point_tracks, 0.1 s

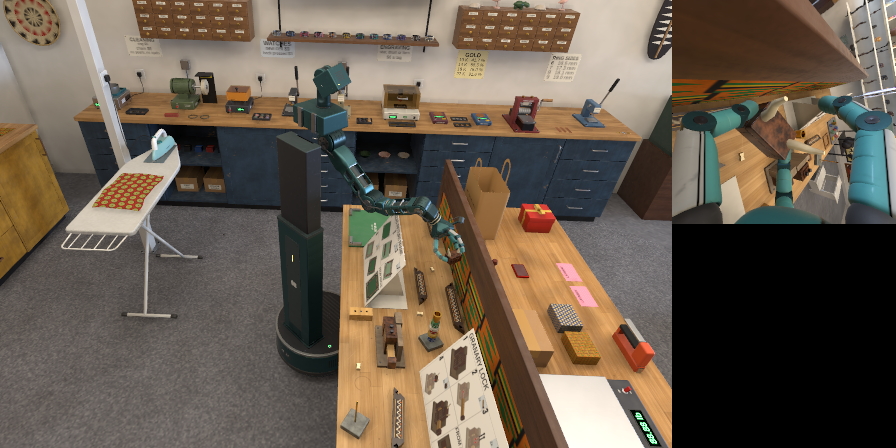R 493 125 1737, 38 87 -32, -65 0 -76, 75, tips 0 -43 152, 46 27 152, -36 21 152. Base. Camera 1411, 3 -81 -59
0: (440.6, 227.9, 1.776)
1: (458.7, 252.6, 1.773)
2: (448.8, 253.8, 1.701)
3: (0.000, -0.043, 0.152)
4: (0.046, 0.027, 0.152)
5: (-0.036, 0.021, 0.152)
base: (0.000, 0.000, 0.000)

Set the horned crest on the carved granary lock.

0: (440.1, 229.2, 1.763)
1: (457.7, 254.0, 1.755)
2: (449.3, 255.2, 1.693)
3: (0.000, -0.030, 0.149)
5: (-0.021, 0.013, 0.148)
